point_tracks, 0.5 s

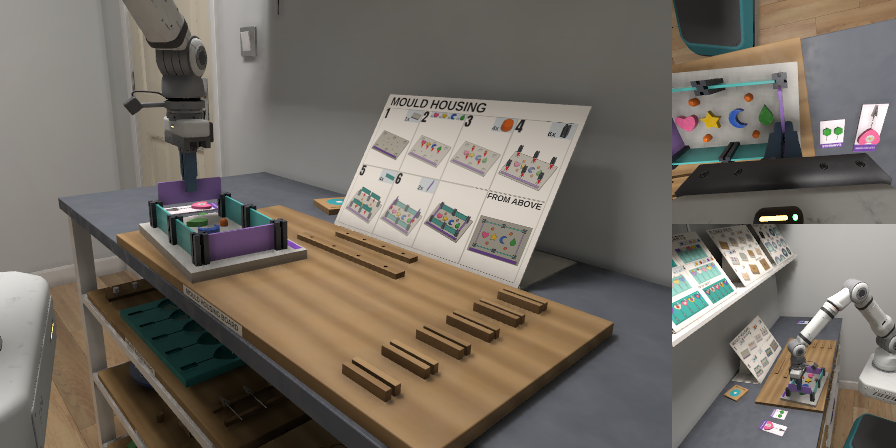R -270 -73 928, -2 96 29, -57 -25 78, 3. Camera 305, 2 -96 -29
0: (184.6, 117.4, 0.893)
1: (190.9, 184.8, 0.919)
2: (186.7, 182.5, 0.937)

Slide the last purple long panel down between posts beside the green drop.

0: (185.9, 136.9, 0.903)
1: (191.9, 202.8, 0.930)
2: (188.2, 200.5, 0.946)
